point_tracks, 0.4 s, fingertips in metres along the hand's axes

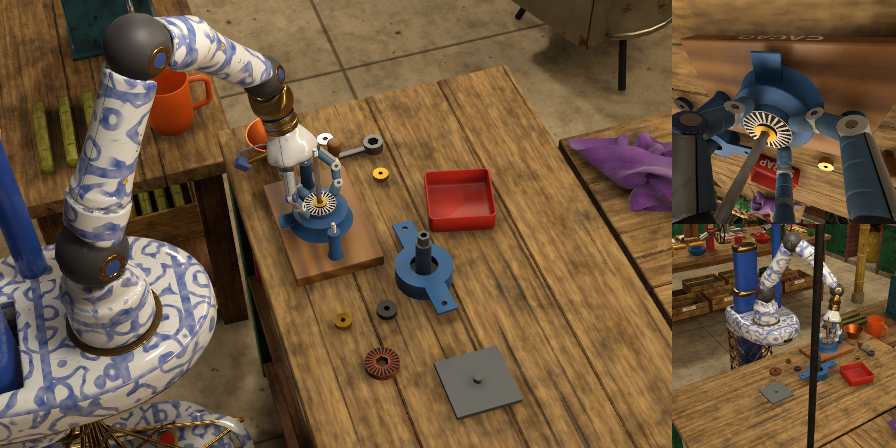R -45 -47 1976, 31 79 53, 27 -61 75, 49, tips 0 -43 147, 12 7 138, -36 21 147. Base. Camera 2295, -5 -67 -74
0: (287.7, 141.0, 1.913)
1: (304.5, 208.2, 1.950)
2: (315.6, 185.4, 2.002)
3 thumb: (0.000, -0.043, 0.147)
4 index: (0.012, 0.007, 0.138)
5 middle: (-0.036, 0.021, 0.147)
base: (0.000, 0.000, 0.000)

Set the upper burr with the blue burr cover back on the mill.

0: (286.9, 135.3, 1.904)
1: (301.6, 207.4, 1.931)
2: (317.1, 176.0, 2.003)
3 thumb: (0.000, -0.047, 0.147)
4 index: (0.038, 0.022, 0.146)
5 middle: (-0.040, 0.024, 0.147)
